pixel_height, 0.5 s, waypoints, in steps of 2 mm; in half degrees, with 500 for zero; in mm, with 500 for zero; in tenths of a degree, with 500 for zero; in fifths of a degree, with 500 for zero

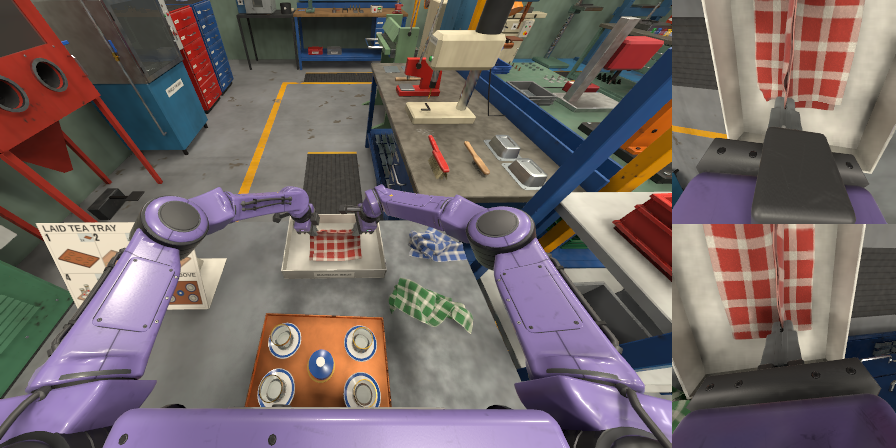R 76 664 520, -24 96 17, -15 -21 97, 3. L -84 664 518, 21 96 18, -12 21 -97, 3. Base. Head 0 50. Camera 1542, 0 77 64, 100 0 0

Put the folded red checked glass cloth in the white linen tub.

R354230422501500500502 L314230422501499500497
